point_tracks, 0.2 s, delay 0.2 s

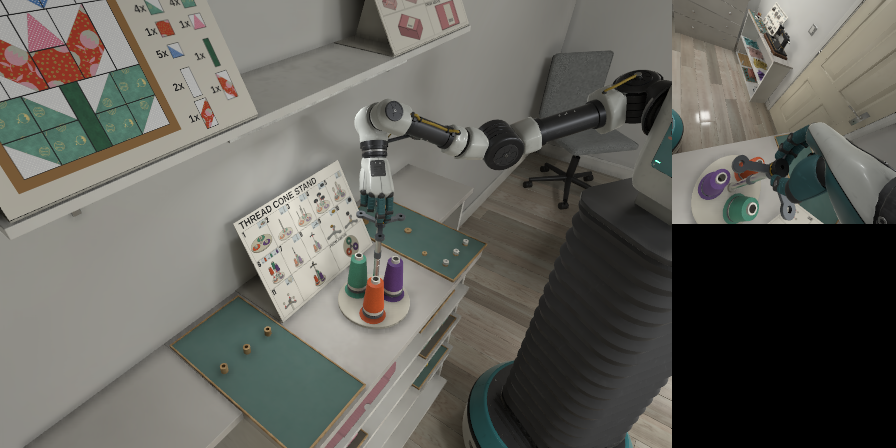R 109 -23 1077, -1 80 60, 8 60 -79, 20, tips 16 29 125, 24 64 126, 6 64 125, -9 40 63, -21 39 57. Base. Camera 941, 1 -80 -61
0: (383.6, 170.3, 1.005)
1: (378.6, 208.7, 1.093)
2: (381.3, 218.4, 1.061)
3: (0.016, 0.029, 0.125)
4: (0.024, 0.064, 0.126)
5: (0.006, 0.064, 0.125)
6: (-0.009, 0.040, 0.063)
7: (-0.021, 0.039, 0.057)
base: (0.000, 0.000, 0.000)

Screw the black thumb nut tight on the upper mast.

0: (384.2, 170.7, 1.004)
1: (382.8, 211.2, 1.085)
2: (378.1, 216.5, 1.067)
3: (0.017, 0.044, 0.120)
4: (0.023, 0.057, 0.124)
5: (0.005, 0.057, 0.123)
6: (-0.009, 0.040, 0.059)
7: (-0.021, 0.039, 0.053)
